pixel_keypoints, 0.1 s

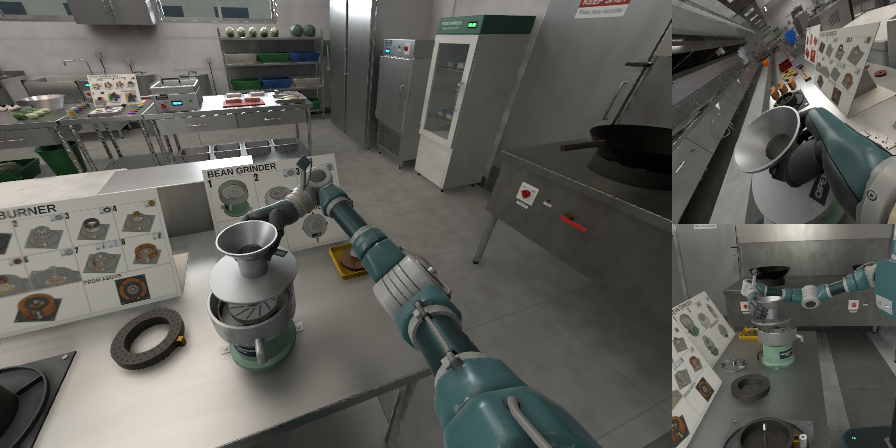R -165 58 538, -11 83 -54, -99 -6 10, 49, tips 15 18 124, 20 82 125, 4 82 125, -12 79 122, -26 81 109. Base. Camera 597, 0 -82 -57

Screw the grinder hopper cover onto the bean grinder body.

R417483471424558475395559459t504535489i500477496m500490498r500497500l499500500 B500500500
